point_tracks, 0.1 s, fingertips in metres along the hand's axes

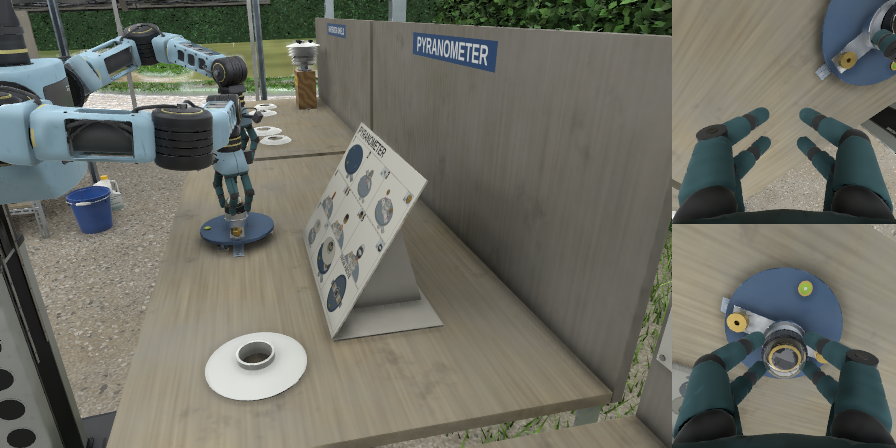R -239 -47 1140, 2 91 40, -56 -32 76, 40, tips 19 -28 131, 19 28 130, -19 28 130, -19 -27 131. L -258 -179 1286, 3 91 40, -55 36 -76, 30, tips 19 24 131, 19 -23 131, -19 -23 131, -19 23 131. Base. Camera 498, -3 -91 -41
0: (228.3, 153.9, 1.091)
1: (239.3, 207.0, 1.117)
2: (229.1, 199.7, 1.162)
3 thumb: (0.019, -0.028, 0.131)
4 index: (0.019, 0.028, 0.130)
5 middle: (-0.019, 0.028, 0.130)
6 ring: (-0.019, -0.027, 0.131)
10: (233.2, 110.7, 1.237)
11: (231.7, 158.5, 1.267)
12: (245.0, 153.7, 1.305)
13 thumb: (0.019, 0.024, 0.131)
14 index: (0.019, -0.023, 0.131)
15 middle: (-0.019, -0.023, 0.131)
16 ring: (-0.019, 0.023, 0.131)
base: (0.000, 0.000, 0.000)

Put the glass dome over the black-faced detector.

0: (228.0, 153.1, 1.090)
1: (245.8, 203.6, 1.131)
2: (221.5, 201.4, 1.147)
3 thumb: (0.019, -0.029, 0.130)
4 index: (0.019, 0.030, 0.130)
5 middle: (-0.019, 0.030, 0.130)
6 ring: (-0.019, -0.029, 0.130)
10: (233.0, 110.7, 1.237)
11: (231.6, 158.4, 1.266)
12: (244.8, 153.7, 1.305)
13 thumb: (0.019, 0.023, 0.131)
